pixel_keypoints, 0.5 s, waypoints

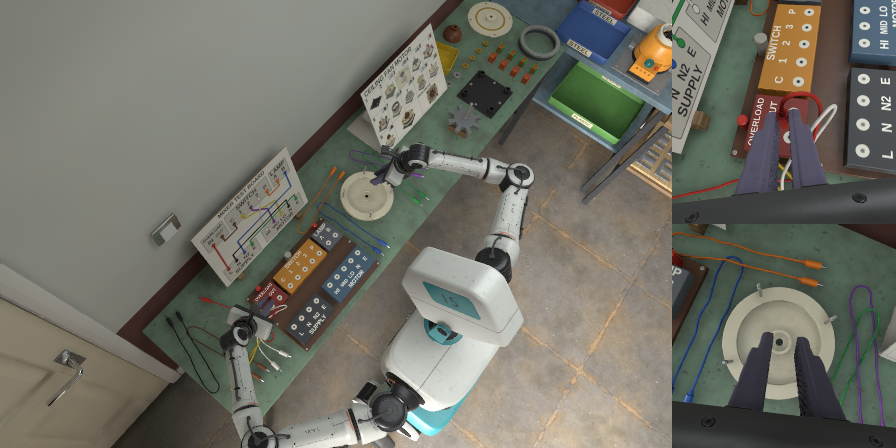R 138 -157 1869, -43 18 89, 41 -83 37, 23. L -215 248 1723, 24 -26 93, 92 38 -12, 11. Base. Camera 1825, 5 -39 -92

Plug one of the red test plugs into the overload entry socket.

R557416500 L418640502436618503430615502 B500500500
